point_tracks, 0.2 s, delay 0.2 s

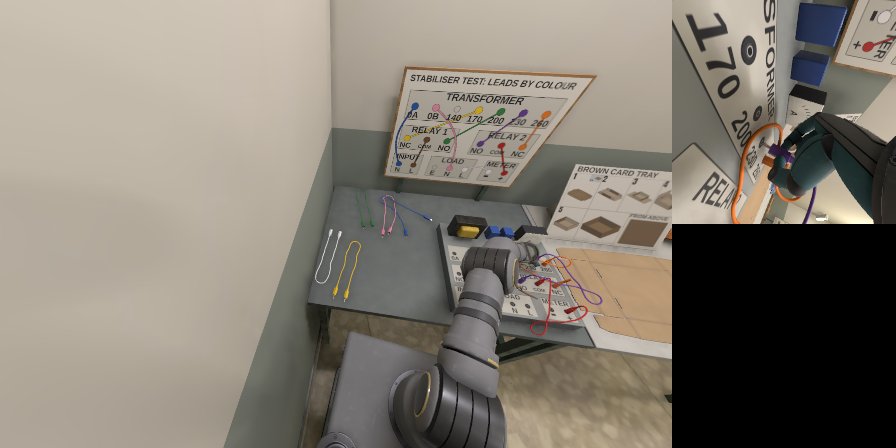R 716 128 797, 76 59 25, 36 -71 60, 2, tips 15 28 90, 16 47 91, 6 38 53. Base. Camera 764, 0 -64 -77
0: (517.6, 239.6, 0.766)
1: (537.0, 261.6, 0.790)
2: (535.8, 256.6, 0.803)
3: (0.015, 0.028, 0.090)
4: (0.016, 0.047, 0.091)
5: (0.006, 0.038, 0.053)
base: (0.000, 0.000, 0.000)

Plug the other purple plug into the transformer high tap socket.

0: (514.7, 239.7, 0.771)
1: (534.0, 261.3, 0.795)
2: (533.1, 256.7, 0.807)
3: (0.016, 0.040, 0.084)
4: (0.018, 0.035, 0.084)
5: (0.006, 0.037, 0.053)
